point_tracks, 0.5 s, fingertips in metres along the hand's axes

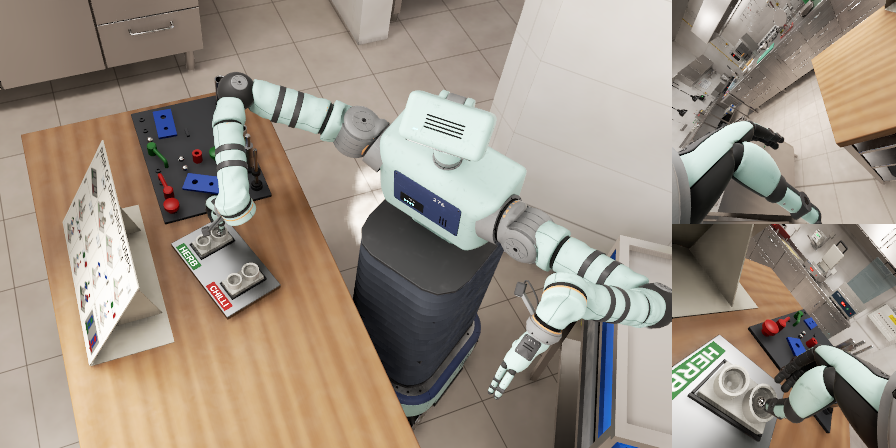R -295 -2 1808, -6 59 80, -50 -71 49, 20, tips 12 22 105, 18 56 106, 3 53 105. L 329 287 1401, -6 59 81, 62 -61 49, 81, tips 13 10 103, 18 -89 104, 3 -90 105. Base. Camera 1544, 6 -59 -81
0: (212.8, 192.0, 1.712)
1: (219.8, 228.1, 1.798)
2: (212.8, 216.4, 1.818)
3 thumb: (0.012, 0.022, 0.105)
4 index: (0.018, 0.056, 0.106)
5 middle: (0.003, 0.053, 0.105)
10: (522.7, 343.8, 1.305)
11: (518.9, 353.9, 1.426)
12: (492.6, 391.2, 1.376)
13 thumb: (0.013, 0.010, 0.103)
14 index: (0.018, -0.089, 0.104)
15 middle: (0.003, -0.090, 0.105)
base: (0.000, 0.000, 0.000)

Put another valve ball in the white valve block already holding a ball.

0: (196.6, 157.2, 1.754)
1: (201.9, 195.3, 1.838)
2: (200.0, 181.8, 1.863)
3 thumb: (0.012, 0.021, 0.105)
4 index: (0.018, 0.058, 0.105)
5 middle: (0.003, 0.057, 0.105)
10: (522.6, 343.1, 1.305)
11: (518.8, 353.3, 1.426)
12: (492.5, 390.6, 1.377)
